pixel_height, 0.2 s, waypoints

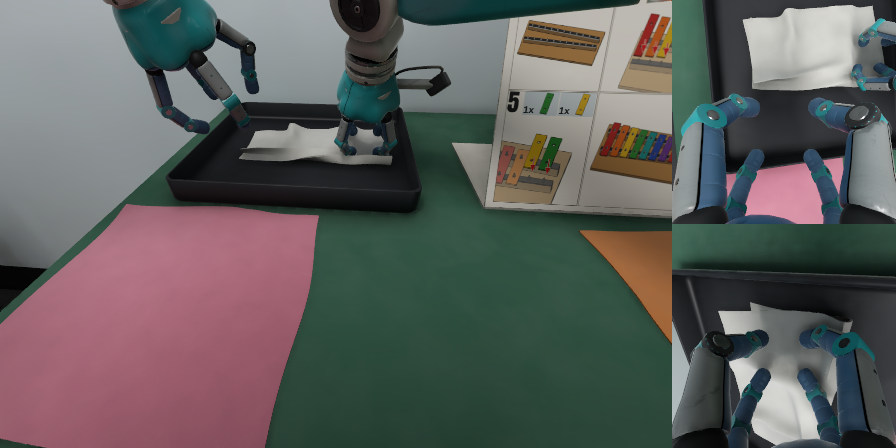R 47 198 445, 5 90 44, -75 32 -58, 42, tips 0 -27 123, 27 0 123, 0 28 123, -27 0 123. L -132 116 360, 22 88 43, 74 -43 51, 61, tips 0 37 123, 37 0 123, 0 -37 124, -37 0 123. Base. Head 4 40. Camera 226, 0 64 77, 100 0 0

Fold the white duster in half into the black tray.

R364139026500500500501t500500500i500500500m500500500r500500500 L225103110500500500501t500500500i500500500m500500500r500500500 E500501
